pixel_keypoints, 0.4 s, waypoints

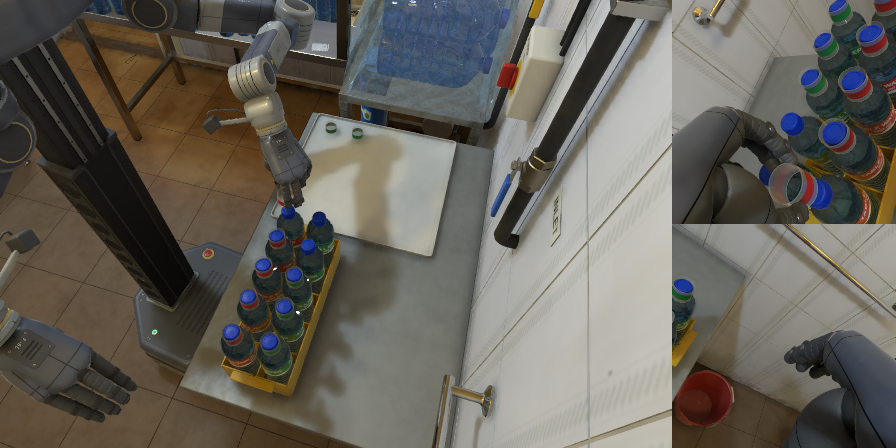R -342 209 631, 1 56 83, 92 33 -23, 96, tips 15 -12 123, 21 106 124, 4 106 125, -13 107 122, -28 104 102. L -104 -61 925, 1 56 83, -52 -71 48, 30, tips 15 -24 124, 24 -69 126, 7 -69 125, -10 -43 57, -22 -41 52. Base. Camera 995, -1 -56 -83

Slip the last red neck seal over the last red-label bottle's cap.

R213677500 L443396499446448495453465503t501488497i499507498m500504499r500500501l500500501 B500500500
